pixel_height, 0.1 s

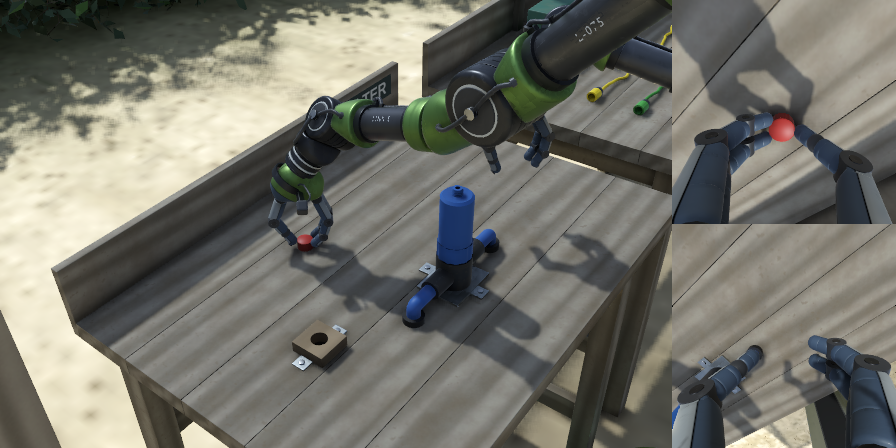R 272 717 1120, 0 100 0, 95 0 32, 54, tips 0 -36 146, 12 34 147, -12 35 147. L -106 823 1067, 0 100 0, -100 0 -6, 23, tips 0 20 146, 12 -21 147, -12 -21 146. Camera 847, -3 60 80, 100 6 0

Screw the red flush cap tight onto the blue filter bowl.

R514159129500500500501t500500500i500500500m500500500 L303237021500500500484t500500499i500499500m500504500
